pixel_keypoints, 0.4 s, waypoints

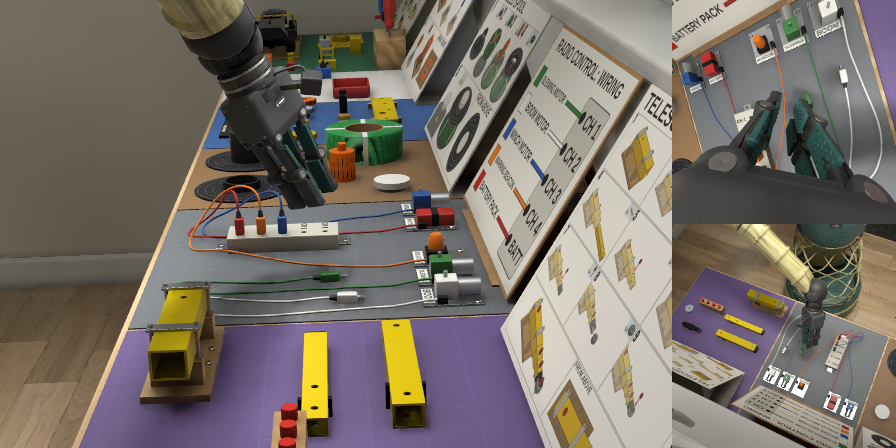R -34 -45 1363, 44 80 41, -49 60 -64, 19. Camera 493, -4 -95 -31

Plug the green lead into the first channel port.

R407364502484448493483468485
